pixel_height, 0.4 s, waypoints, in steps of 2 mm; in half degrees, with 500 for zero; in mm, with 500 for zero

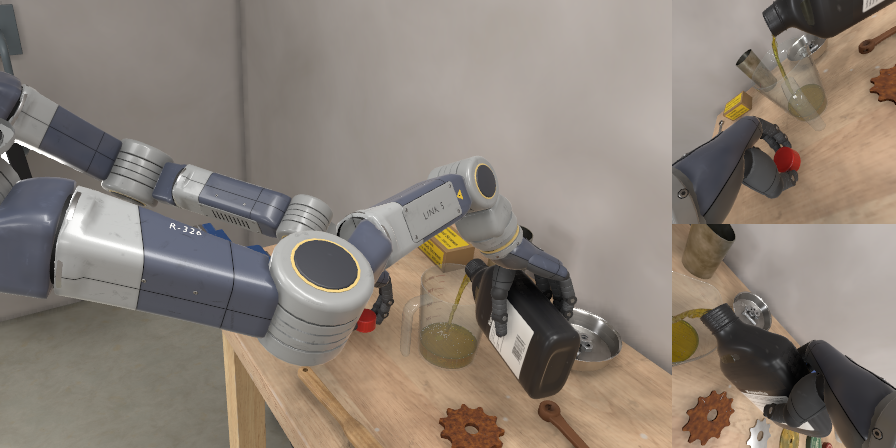R 286 533 683, 9 96 -28, 92 2 39, 49, tips 19 8 125, 20 73 126, 3 72 126, -13 71 121, -27 69 109. L 73 650 828, 0 100 -1, -83 -1 -56, 30, tips 15 -23 124, 24 -69 125, 5 -69 125, -10 -42 56, -22 -41 51. Camera 1599, 2 49 87, 100 -4 0

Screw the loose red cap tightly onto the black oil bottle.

R525318535497500498485t501547487i500471491m501486496r500498500l500499500 L364318475500500500485t504464486i498519494m500517493r500500501l501501501
